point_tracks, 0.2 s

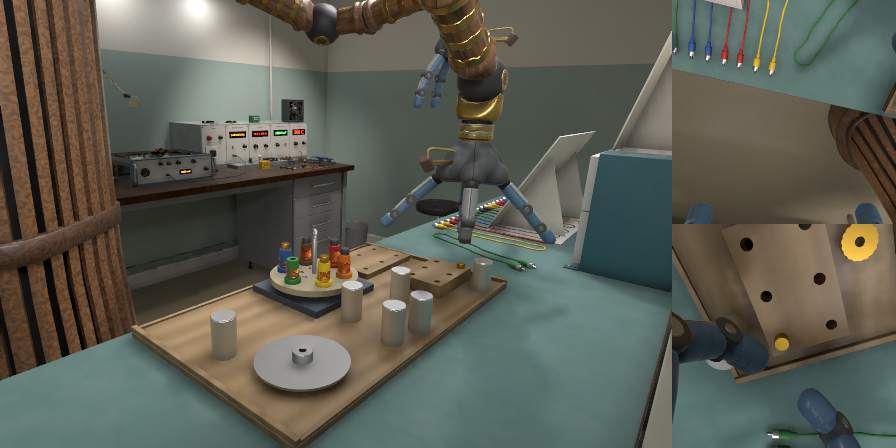R 237 26 831, -4 97 26, 24 -24 94, 38, tips 0 -28 162, 146 0 158, 0 29 163, -146 0 157. L 303 -303 1108, -3 96 26, 31 26 -91, 195, tips 0 110 179, 110 0 179, 0 -110 179, -110 0 179. Camera 330, 3 -96 -26
0: (469.7, 173.3, 0.800)
1: (462.6, 241.5, 0.804)
2: (461.7, 233.1, 0.858)
3: (0.000, -0.028, 0.162)
4: (0.146, 0.000, 0.158)
5: (0.000, 0.029, 0.163)
6: (-0.146, 0.000, 0.157)
10: (461.9, 50.0, 1.077)
11: (483.6, 101.9, 1.010)
12: (434.6, 101.1, 1.207)
13: (0.000, 0.110, 0.179)
14: (0.110, 0.000, 0.179)
15: (0.000, -0.110, 0.179)
16: (-0.110, 0.000, 0.179)

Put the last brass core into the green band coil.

0: (467.7, 184.3, 0.805)
1: (461.3, 252.1, 0.810)
2: (460.4, 243.0, 0.863)
5: (0.000, 0.029, 0.162)
6: (-0.147, 0.000, 0.157)
10: (461.9, 50.0, 1.076)
11: (483.5, 102.0, 1.009)
12: (434.6, 101.1, 1.206)
